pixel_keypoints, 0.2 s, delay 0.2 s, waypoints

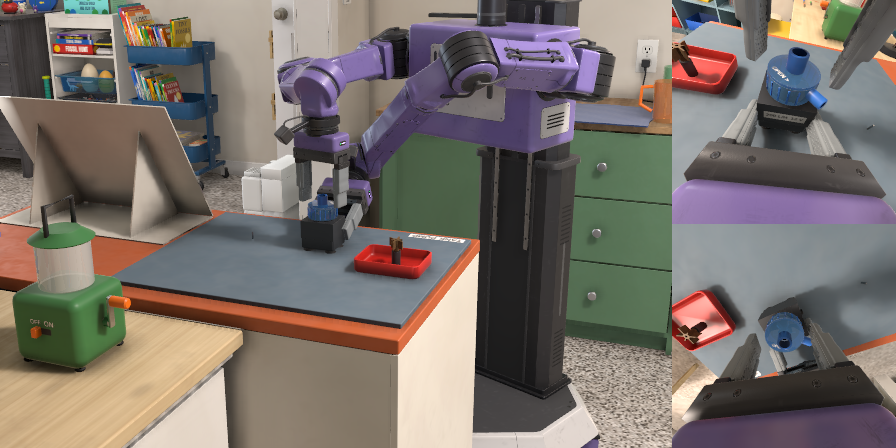R -25 -50 1655, 2 95 31, -81 -17 57, 70. L -15 8 1698, -34 66 -67, -92 -10 37, 66. Base. Camera 568, -2 -95 -31

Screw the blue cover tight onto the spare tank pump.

R484366501509458522462463480 L512445500473503499509509501 B501500500
